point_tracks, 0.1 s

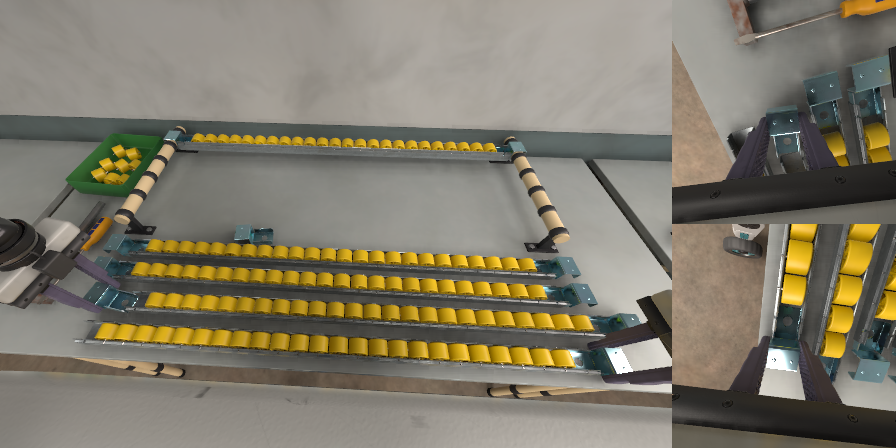R 465 236 450, 0 58 81, 6 -81 58, 40. L -461 139 517, -1 59 81, 21 -79 58, 40. Base. Head 3 54. Camera 525, 0 -58 -81
0: (682.1, 347.0, 0.353)
1: (616.4, 381.0, 0.433)
2: (597.5, 342.2, 0.468)
10: (47.2, 265.7, 0.420)
11: (111.2, 280.1, 0.534)
12: (89.1, 308.7, 0.499)
base: (0.000, 0.000, 0.000)
head: (0.050, 0.949)

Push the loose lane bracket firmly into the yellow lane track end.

0: (681.4, 346.3, 0.353)
1: (614.4, 377.1, 0.436)
2: (598.7, 344.9, 0.465)
10: (54.1, 264.4, 0.427)
11: (114.1, 281.4, 0.538)
12: (96.8, 304.9, 0.509)
head: (0.052, 0.949)
